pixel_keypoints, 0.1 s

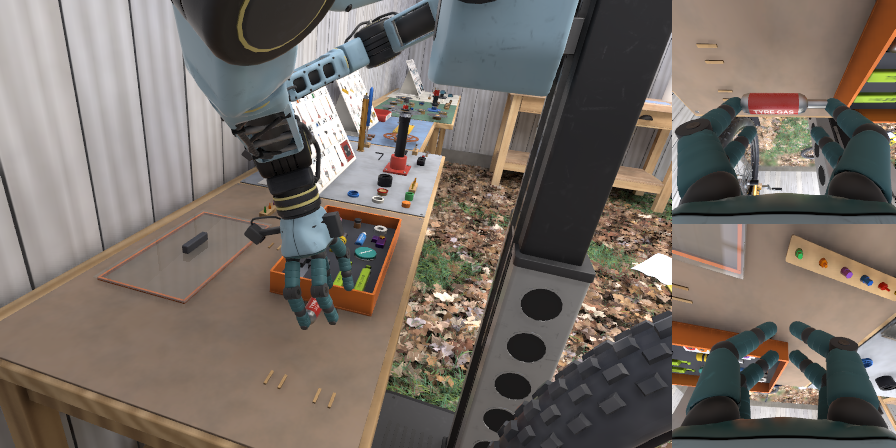R -98 -74 971, 22 88 41, -1 -42 91, 12, tips 19 -15 131, 19 14 131, -19 14 131, -19 -14 131. L -11 105 584, 26 91 31, 29 -38 88, 83, tips 18 50 131, 19 -50 131, -19 -41 132, -19 40 132. Base. Camera 422, 8 -90 -42

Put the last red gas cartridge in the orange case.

R429384501445454522441449512t500501500i500500500m500500500r500500500 L461448623491535599474574637t500486501i500521500m500510500r500490500 B500500500
